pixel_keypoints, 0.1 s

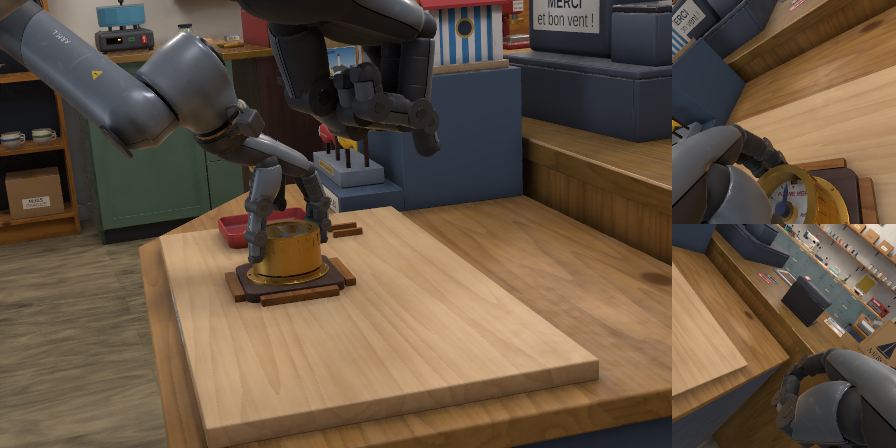R 14 -32 533, 14 94 31, 80 -29 53, 0, tips 35 77 95, 30 110 120, 6 40 65, -13 38 60. L -56 16 1033, 6 96 27, -68 23 -69, 73, tips 17 -1 125, 28 -91 125, 6 -92 125, -13 -41 58. Camera 1195, -7 -96 -26

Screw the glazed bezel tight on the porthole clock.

R496119500510424500537411500t500500500i500500500m500500500r500499501 L443363502418529520484512484t501488501i500504501m500506500r500499498
